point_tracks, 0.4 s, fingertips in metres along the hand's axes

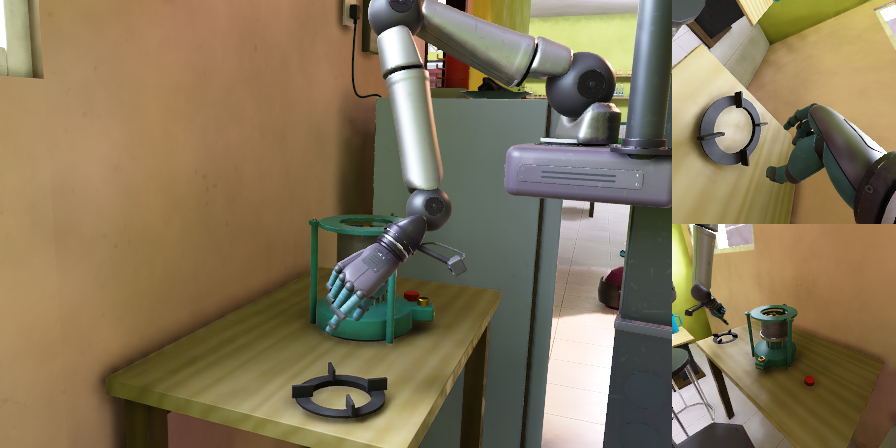R 15 163 1010, -43 79 43, -56 14 -81, 45, tips 15 5 124, 15 88 126, 6 44 75, -10 40 66, -21 39 60. Base. Camera 470, 2 -98 -18
0: (377.0, 265.4, 0.958)
1: (354.6, 314.6, 1.037)
2: (333.2, 325.1, 0.983)
3 thumb: (0.015, 0.005, 0.124)
4 index: (0.015, 0.088, 0.126)
5 middle: (0.006, 0.044, 0.075)
6 ring: (-0.010, 0.040, 0.066)
7 little: (-0.021, 0.039, 0.060)
base: (0.000, 0.000, 0.000)

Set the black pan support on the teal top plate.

0: (375.7, 307.7, 0.944)
1: (351.7, 354.5, 1.022)
2: (331.2, 368.0, 0.966)
4 index: (0.015, 0.088, 0.125)
5 middle: (0.006, 0.044, 0.074)
